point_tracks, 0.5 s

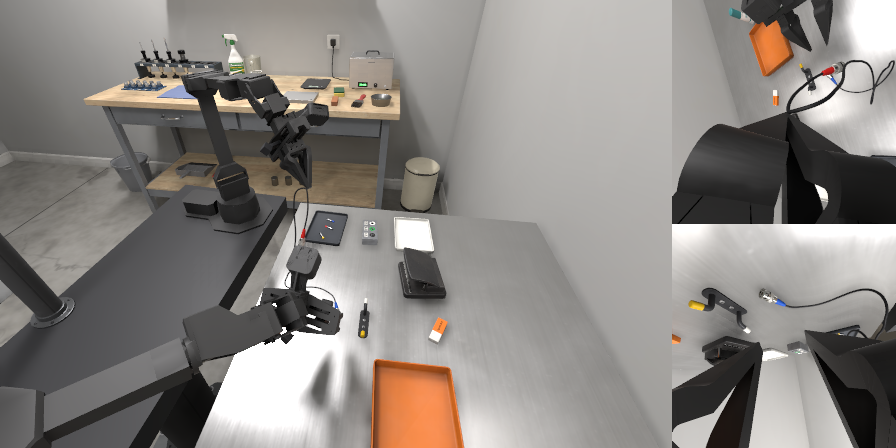R -36 165 632, 31 13 94, -92 -19 33, 36. L -55 -82 613, 46 88 7, -44 16 88, 0. Camera 1478, -1 -78 -63
0: (291.3, 312.7, 0.519)
1: (330.1, 308.0, 0.623)
2: (305.2, 300.3, 0.642)
10: (278.4, 126.2, 0.604)
11: (305.5, 182.7, 0.622)
12: (309.2, 179.9, 0.604)

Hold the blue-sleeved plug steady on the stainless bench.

0: (307.8, 312.7, 0.574)
1: (344.3, 304.6, 0.674)
2: (320.8, 303.8, 0.694)
10: (278.4, 126.1, 0.604)
11: (305.5, 182.7, 0.622)
12: (309.2, 179.9, 0.604)
